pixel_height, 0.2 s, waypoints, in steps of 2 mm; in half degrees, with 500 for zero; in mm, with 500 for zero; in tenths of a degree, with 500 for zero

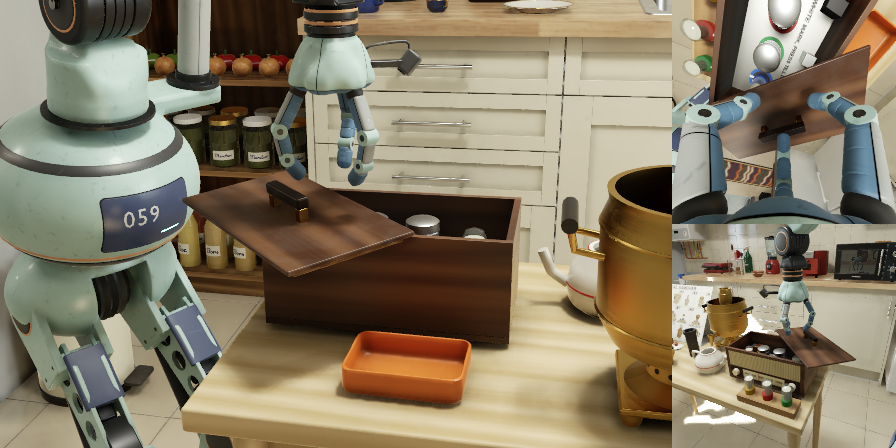R -12 297 1003, -2 100 -2, -34 -2 -94, 62, tips 0 -39 147, 33 20 147, -34 19 146. Base. Camera 1209, -1 35 94, 100 3 0

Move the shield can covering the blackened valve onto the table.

R345168453501482500501t500499500i500500500m500500500 B500500500
